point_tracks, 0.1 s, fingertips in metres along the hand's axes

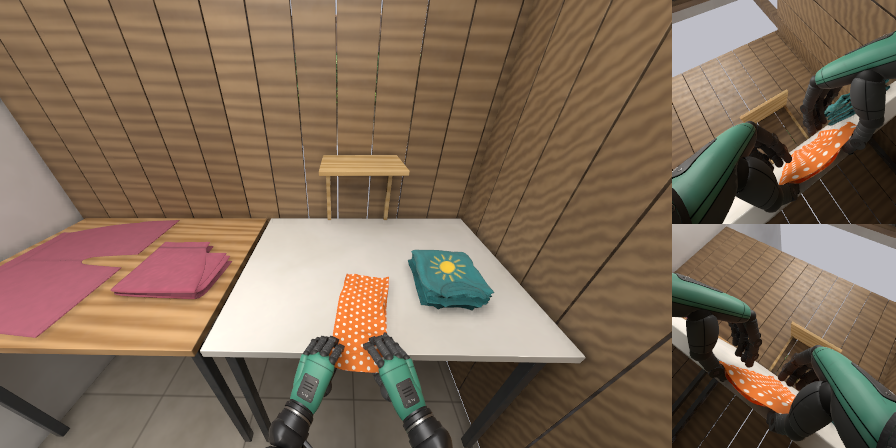R 85 320 535, -31 8 95, -21 -98 2, 42, tips 15 18 124, 21 74 125, 4 75 125, -12 76 122, -28 90 109. L 2 320 545, 35 9 93, -23 97 -1, 26, tips 15 -24 124, 21 -64 126, 4 -66 126, -13 -65 122, -28 -71 109. Base. Camera 1369, -1 -85 -52
0: (399.9, 387.9, 0.421)
1: (373.4, 369.8, 0.534)
2: (367.9, 344.2, 0.535)
3 thumb: (0.015, 0.018, 0.124)
4 index: (0.021, 0.074, 0.125)
5 middle: (0.004, 0.075, 0.125)
6 ring: (-0.012, 0.076, 0.122)
7 little: (-0.028, 0.090, 0.109)
10: (314.2, 383.1, 0.433)
11: (333.7, 363.9, 0.544)
12: (338.1, 345.4, 0.545)
13 thumb: (0.015, -0.024, 0.124)
14 index: (0.021, -0.064, 0.126)
15 middle: (0.004, -0.066, 0.126)
16 ring: (-0.013, -0.065, 0.122)
17 little: (-0.028, -0.071, 0.109)
base: (0.000, 0.000, 0.000)

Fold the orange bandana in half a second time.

0: (399.8, 386.3, 0.420)
1: (373.3, 368.9, 0.532)
2: (368.2, 346.1, 0.535)
3 thumb: (0.015, 0.022, 0.124)
4 index: (0.021, 0.069, 0.125)
5 middle: (0.004, 0.070, 0.125)
6 ring: (-0.012, 0.071, 0.122)
10: (314.7, 381.4, 0.432)
11: (334.0, 362.7, 0.543)
12: (337.7, 347.5, 0.544)
13 thumb: (0.015, -0.029, 0.124)
14 index: (0.021, -0.058, 0.126)
15 middle: (0.004, -0.061, 0.126)
16 ring: (-0.013, -0.059, 0.122)
17 little: (-0.028, -0.066, 0.109)
